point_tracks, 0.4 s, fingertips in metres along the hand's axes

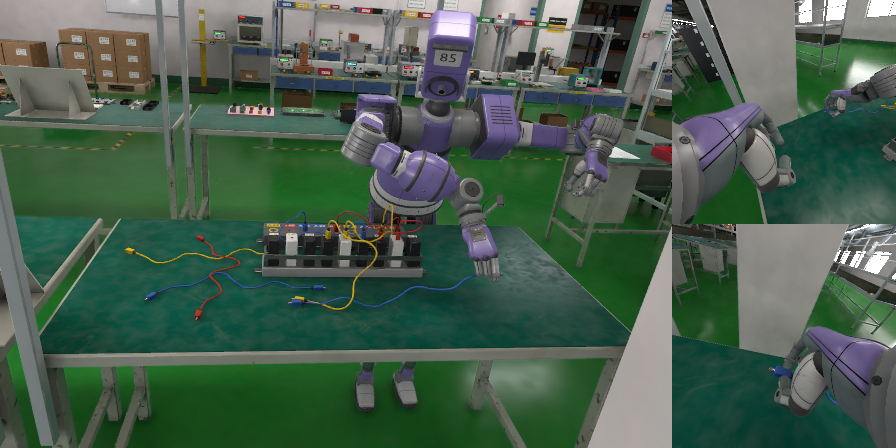R 385 136 1220, 26 91 32, -9 35 -93, 0, tips 17 35 105, 19 57 108, 7 45 64, -10 43 56. L 638 -79 1352, -51 79 35, 2 -40 92, 9, tips 17 -30 106, 18 -64 108, 7 -44 74, -10 -40 66. Base. Camera 692, 7 -91 -40
0: (483.3, 234.3, 1.182)
1: (490.7, 276.5, 1.230)
2: (492.3, 280.3, 1.211)
3 thumb: (0.017, 0.035, 0.105)
4 index: (0.019, 0.057, 0.108)
5 middle: (0.007, 0.045, 0.064)
6 ring: (-0.010, 0.043, 0.056)
10: (599.8, 157.2, 1.310)
11: (566.9, 192.0, 1.366)
12: (571.3, 195.7, 1.339)
13 thumb: (0.017, -0.030, 0.106)
14 index: (0.018, -0.064, 0.108)
15 middle: (0.007, -0.044, 0.074)
16 ring: (-0.010, -0.040, 0.066)
base: (0.000, 0.000, 0.000)

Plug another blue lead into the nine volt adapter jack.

0: (515.0, 230.6, 1.169)
1: (519.0, 270.5, 1.229)
2: (523.3, 274.4, 1.210)
3 thumb: (0.019, 0.044, 0.101)
4 index: (0.020, 0.047, 0.102)
5 middle: (0.007, 0.046, 0.063)
6 ring: (-0.010, 0.044, 0.055)
10: (599.8, 157.3, 1.310)
11: (566.9, 192.1, 1.366)
12: (571.3, 195.7, 1.339)
13 thumb: (0.017, -0.029, 0.106)
14 index: (0.017, -0.065, 0.108)
16 ring: (-0.010, -0.040, 0.065)
